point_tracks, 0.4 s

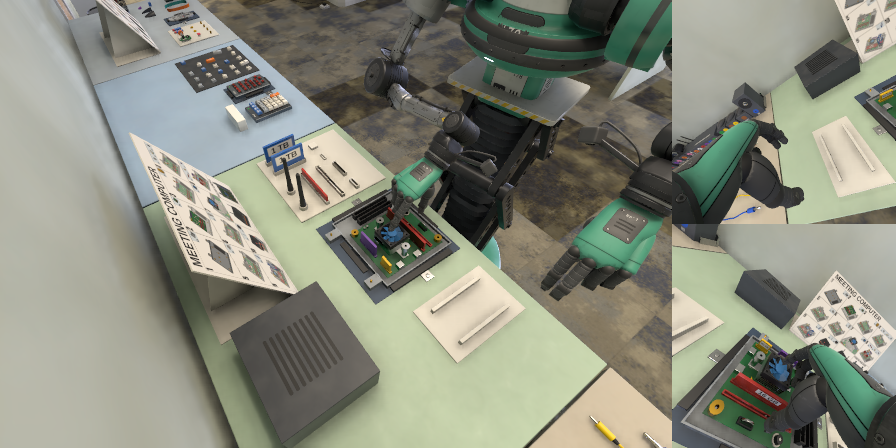R 167 -17 803, -8 68 72, -82 37 -44, 57, tips 12 -1 125, 20 99 126, 5 42 80, -9 40 62, -21 39 55. L 361 75 542, 4 61 79, 73 -56 39, 68, tips 16 -5 125, 23 -88 126, 6 -89 126, -10 -40 66, -21 -39 59. Base. Camera 703, -5 -61 -79
0: (419.8, 175.5, 0.716)
1: (418.4, 210.1, 0.820)
2: (394.3, 221.9, 0.786)
3: (0.012, -0.001, 0.125)
4: (0.020, 0.099, 0.126)
5: (0.005, 0.042, 0.080)
6: (-0.009, 0.040, 0.062)
7: (-0.021, 0.039, 0.055)
10: (609.6, 223.9, 0.447)
11: (577.5, 253.8, 0.559)
12: (551.0, 288.1, 0.525)
13: (0.016, -0.005, 0.125)
14: (0.023, -0.088, 0.126)
15: (0.006, -0.089, 0.126)
16: (-0.010, -0.040, 0.066)
17: (-0.021, -0.039, 0.059)
base: (0.000, 0.000, 0.000)

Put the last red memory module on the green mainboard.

0: (419.8, 175.5, 0.716)
1: (420.8, 209.0, 0.823)
2: (391.7, 223.2, 0.783)
3: (0.014, -0.013, 0.123)
4: (0.016, 0.106, 0.123)
5: (0.006, 0.044, 0.075)
6: (-0.009, 0.040, 0.065)
7: (-0.021, 0.039, 0.059)
10: (609.5, 224.0, 0.447)
11: (577.5, 253.9, 0.559)
12: (551.0, 288.1, 0.525)
13: (0.015, -0.005, 0.125)
